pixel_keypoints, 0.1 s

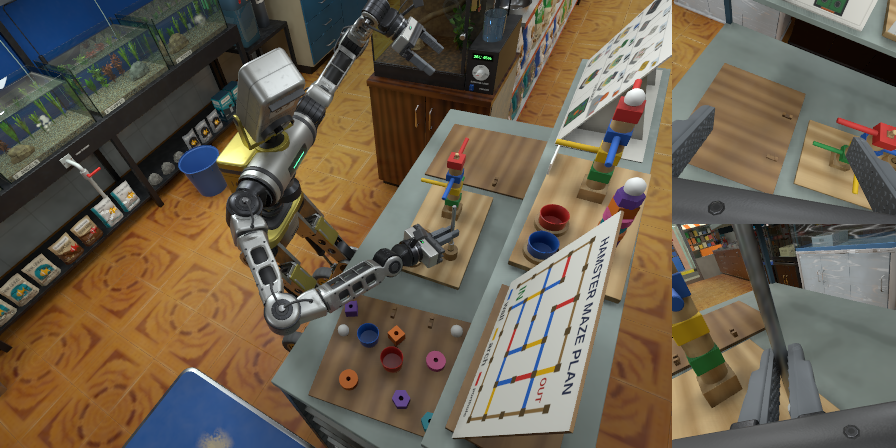R 313 21 1092, 87 -37 31, 48 62 -62, 9. L 276 -464 1140, 81 54 22, -34 75 -57, 110. Base. Camera 1010, -16 -64 -75

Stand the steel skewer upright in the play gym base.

R578538505612509502617516508 L564212500 B500500500
